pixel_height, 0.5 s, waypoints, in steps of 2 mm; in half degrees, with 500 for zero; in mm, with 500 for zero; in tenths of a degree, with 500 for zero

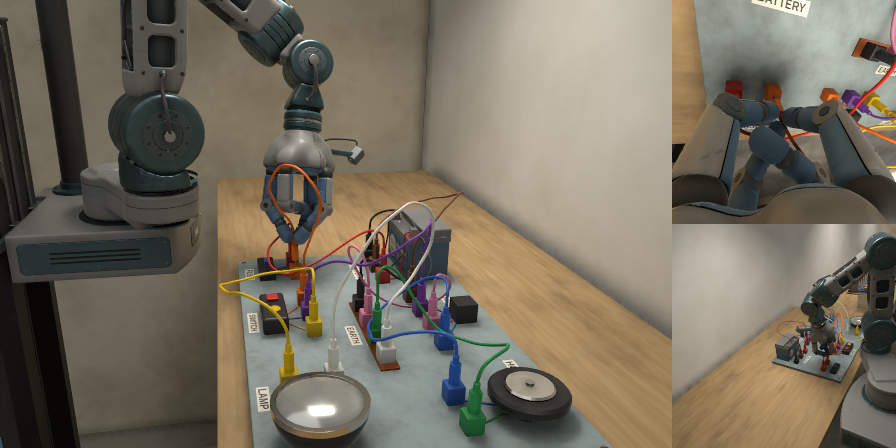R -64 308 866, -8 94 -32, -37 -33 -87, 0, tips 0 -20 157, 10 0 156, 0 -23 109, -9 0 156. Base. Camera 1247, 0 32 95, 100 -1 0

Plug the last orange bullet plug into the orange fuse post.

R295238465494501505500t500500500i490500495m500500501r509500496 B500500500
